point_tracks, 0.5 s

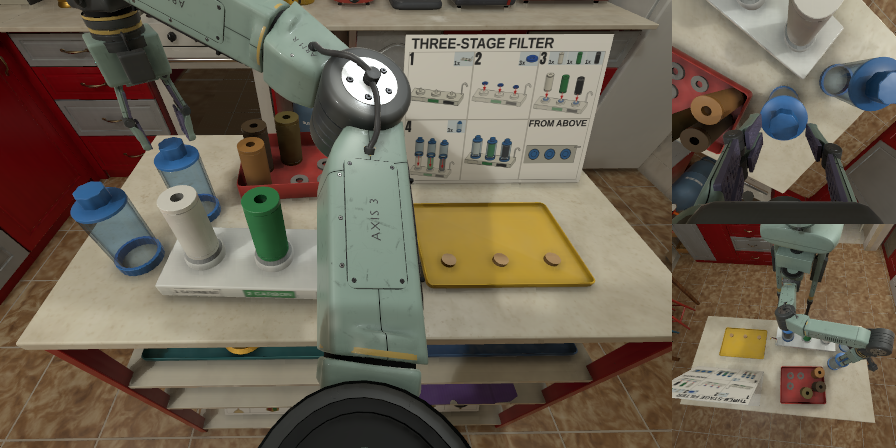R -285 -153 517, 0 67 75, -81 43 -39, 56. Base. Head 13 48. Camera 473, 0 -67 -74
0: (128.6, 54.0, 0.427)
1: (186.6, 124.3, 0.532)
2: (140.0, 138.6, 0.502)
base: (0.000, 0.000, 0.000)
head: (0.221, 0.838)

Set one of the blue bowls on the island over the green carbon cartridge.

0: (135.9, 70.7, 0.443)
1: (191.0, 135.8, 0.547)
2: (145.9, 150.4, 0.518)
head: (0.218, 0.836)
